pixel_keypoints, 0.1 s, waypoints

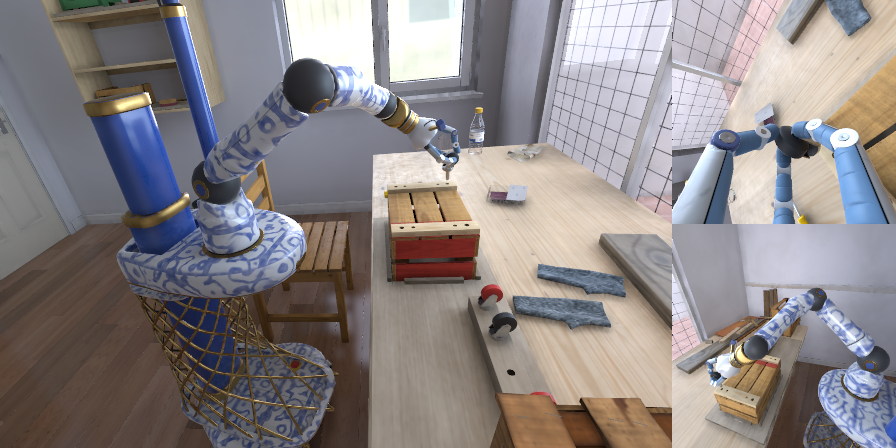R 331 -197 991, 83 48 29, -55 74 38, 19, tips 0 -15 145, 17 9 144, -16 9 145. Base. Camera 1333, -10 -87 -48

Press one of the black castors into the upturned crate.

R583362501618391504612402498t500514493i483489490m518490490 B500499500
